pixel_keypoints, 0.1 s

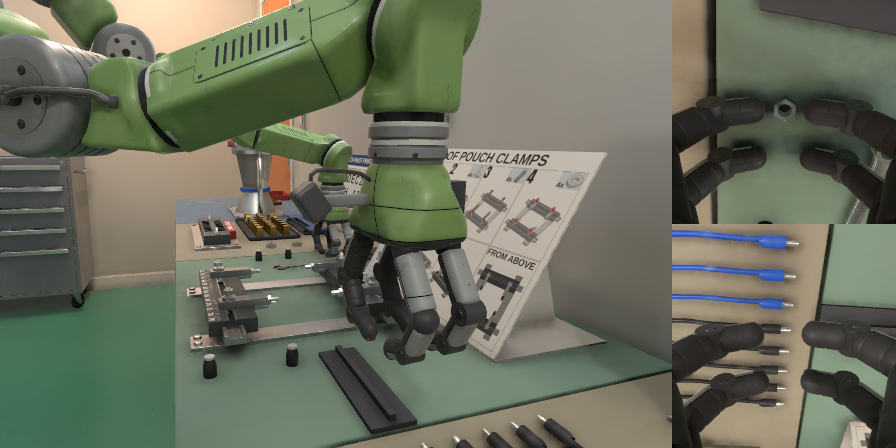R 52 100 365, -1 98 17, -41 -16 90, 22, tips 18 -19 130, 18 19 130, -18 19 130, -18 -19 130. L -10 80 1115, -1 98 17, 46 16 -88, 22, tips 18 19 130, 18 -19 130, -18 -19 130, -18 19 130. Base. Camera 273, 1 -98 -18

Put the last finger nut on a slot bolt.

R568463500579699494548665505t500500500i500500500m500500500r500500500 L495476500498549503491545497t500498501i500501501m500500500r500500500 B500500500
